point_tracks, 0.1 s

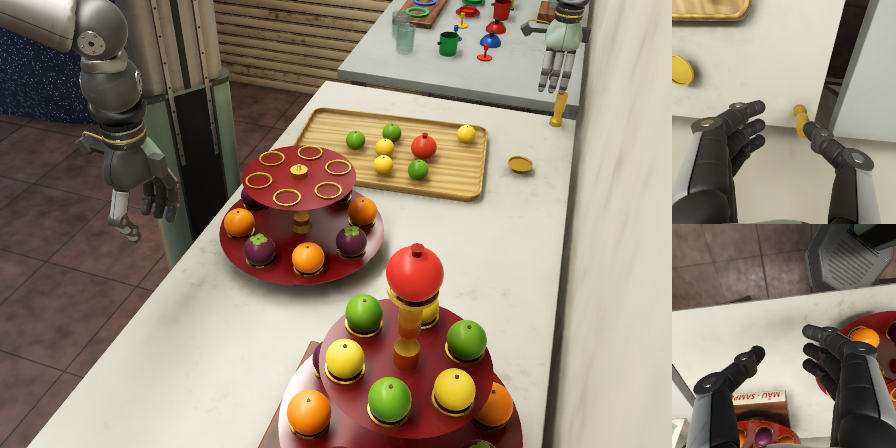R -295 -5 958, 0 77 63, 37 -59 72, 44, tips 0 -31 145, 23 29 146, 0 30 146, -23 29 146. L 510 -337 1450, 0 79 62, 31 -58 75, 44, tips 0 32 145, 23 -30 147, 0 -30 147, -23 -30 147. Base. Camera 1585, 0 -78 -63
0: (128.9, 154.8, 0.882)
1: (132.8, 232.3, 0.935)
2: (157.1, 208.3, 0.981)
3: (0.000, -0.031, 0.145)
4: (0.023, 0.029, 0.146)
5: (0.000, 0.030, 0.146)
6: (-0.023, 0.029, 0.146)
10: (563.9, 29.7, 1.376)
11: (552.6, 74.3, 1.474)
12: (551.4, 85.4, 1.426)
13: (0.000, 0.032, 0.145)
14: (0.023, -0.030, 0.147)
15: (0.000, -0.030, 0.147)
16: (-0.023, -0.030, 0.147)
base: (0.000, 0.000, 0.000)

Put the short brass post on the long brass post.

0: (128.9, 155.0, 0.882)
1: (132.8, 232.4, 0.935)
2: (157.2, 208.3, 0.981)
5: (0.000, 0.031, 0.146)
10: (570.9, 29.9, 1.390)
11: (557.2, 73.8, 1.488)
12: (560.4, 85.3, 1.439)
